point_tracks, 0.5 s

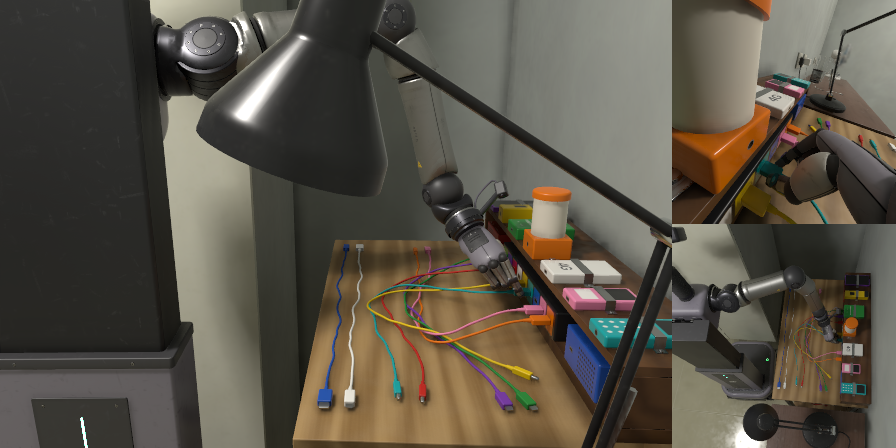R 288 102 887, 58 79 17, -8 26 -96, 3, tips 13 29 104, 13 52 106, 5 37 52, -9 36 47. Base. Camera 392, -1 -96 -28
0: (474.8, 227.0, 0.867)
1: (513.8, 284.0, 0.898)
2: (517.2, 289.3, 0.876)
3: (0.013, 0.029, 0.104)
4: (0.013, 0.052, 0.106)
5: (0.005, 0.037, 0.052)
6: (-0.009, 0.036, 0.047)
base: (0.000, 0.000, 0.000)

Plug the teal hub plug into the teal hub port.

0: (477.2, 228.1, 0.874)
1: (517.1, 285.9, 0.899)
2: (520.2, 290.0, 0.879)
3: (0.018, 0.062, 0.084)
4: (0.021, 0.016, 0.083)
5: (0.005, 0.038, 0.053)
